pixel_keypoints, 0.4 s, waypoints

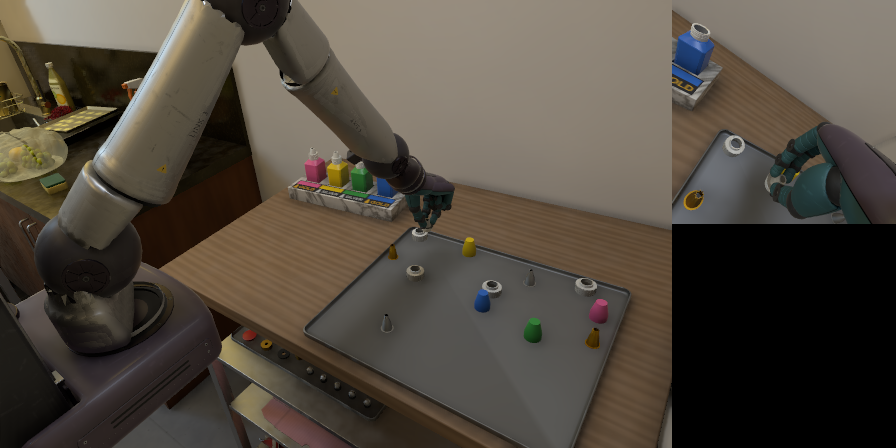R 182 -9 955, 16 80 57, 69 -51 52, 4, tips 15 38 124, 24 56 125, 6 58 125, -10 43 56, -22 42 51. Base. Camera 627, -11 -84 -53

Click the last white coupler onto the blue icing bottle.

R558351629560426623565421619t501510497i499496498m500494497r500500500l500500500 B500500500
